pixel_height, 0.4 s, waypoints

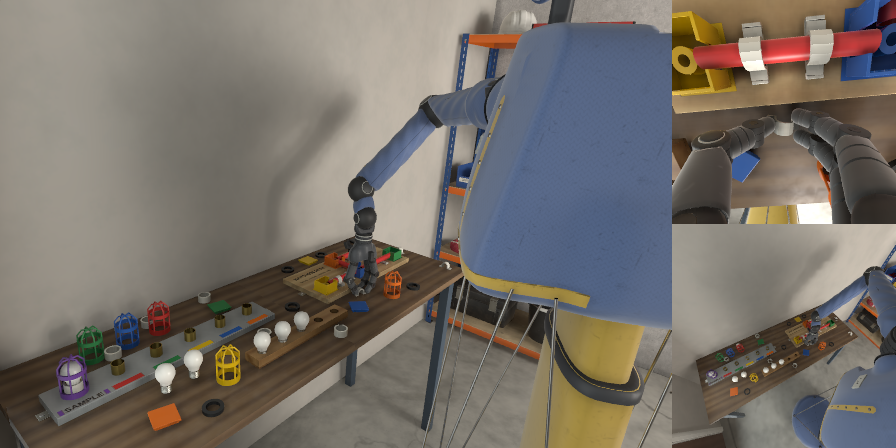R 121 719 1434, 0 100 1, 75 0 66, 22, tips 0 -23 176, 15 19 177, -15 24 179. Base. Camera 744, 2 32 95, 100 -5 0

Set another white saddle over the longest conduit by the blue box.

R359286030500500500485t500506498i500498499m500490496 B500500500
